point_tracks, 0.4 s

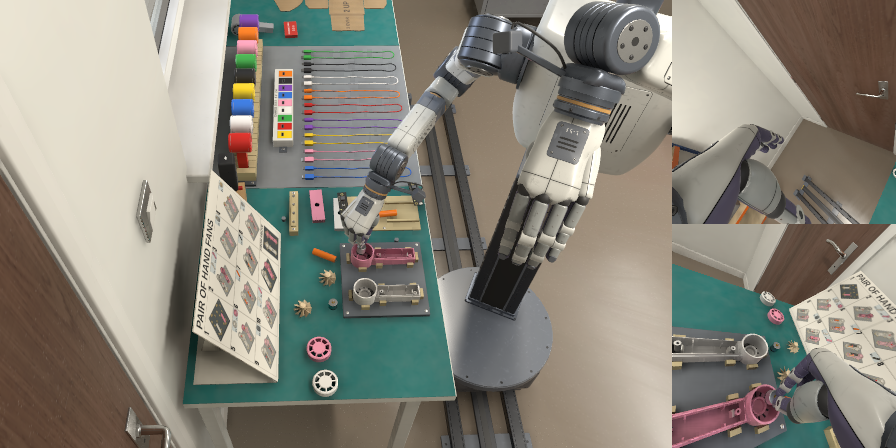R 66 45 1526, -3 60 80, -61 62 -49, 0, tips 15 39 125, 17 53 126, 6 44 69, -10 41 60, -22 40 55. L 228 -10 744, -2 60 80, 41 -72 55, 96, tips 15 12 123, 21 -106 124, 4 -106 125, -13 -107 122, -28 -104 102. Base. Camera 1342, 2 -60 -80
0: (364.7, 211.3, 1.430)
1: (363.8, 238.3, 1.530)
2: (359.1, 243.4, 1.521)
3: (0.015, 0.039, 0.125)
4: (0.017, 0.053, 0.126)
5: (0.006, 0.044, 0.069)
6: (-0.010, 0.041, 0.060)
7: (-0.022, 0.040, 0.055)
10: (552.0, 146.3, 0.648)
11: (532.7, 182.5, 0.776)
12: (509.5, 250.6, 0.712)
13: (0.015, 0.012, 0.123)
14: (0.021, -0.106, 0.124)
15: (0.004, -0.106, 0.125)
16: (-0.013, -0.107, 0.122)
17: (-0.028, -0.104, 0.102)
base: (0.000, 0.000, 0.000)

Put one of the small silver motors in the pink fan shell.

0: (364.9, 213.9, 1.431)
1: (363.8, 239.1, 1.534)
2: (359.1, 244.3, 1.524)
3: (0.016, 0.045, 0.123)
4: (0.018, 0.047, 0.124)
6: (-0.010, 0.041, 0.061)
7: (-0.021, 0.040, 0.055)
10: (552.4, 146.5, 0.647)
11: (533.0, 182.7, 0.776)
12: (509.9, 250.8, 0.711)
